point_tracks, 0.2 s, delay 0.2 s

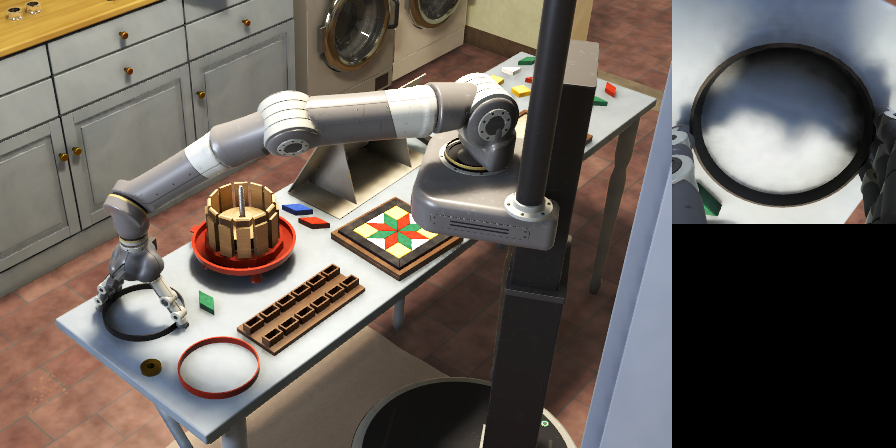R -424 184 2055, -2 81 59, -90 -26 33, 152, tips 0 -100 172, 30 93 177, 0 97 175, -30 93 177. Base. Camera 2147, 1 -81 -58
0: (136.6, 263.9, 1.985)
1: (175.6, 318.3, 2.026)
2: (110.1, 295.4, 2.084)
3: (0.000, -0.100, 0.172)
4: (0.030, 0.093, 0.177)
5: (0.000, 0.097, 0.175)
6: (-0.030, 0.093, 0.177)
base: (0.000, 0.000, 0.000)

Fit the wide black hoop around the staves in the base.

0: (136.0, 260.3, 1.979)
1: (175.1, 314.9, 2.020)
2: (109.4, 291.9, 2.078)
3: (0.000, -0.066, 0.183)
4: (0.030, 0.078, 0.181)
5: (0.000, 0.079, 0.181)
6: (-0.030, 0.075, 0.182)
